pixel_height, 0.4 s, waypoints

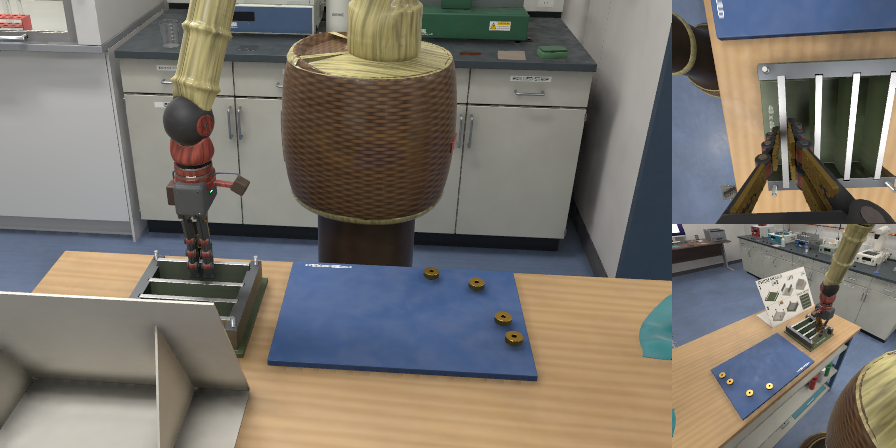R -236 697 1124, 0 100 0, -9 0 -100, 10. Base. Camera 749, 0 48 88, 100 0 0

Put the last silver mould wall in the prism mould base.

R203270040500500500514 B500500500
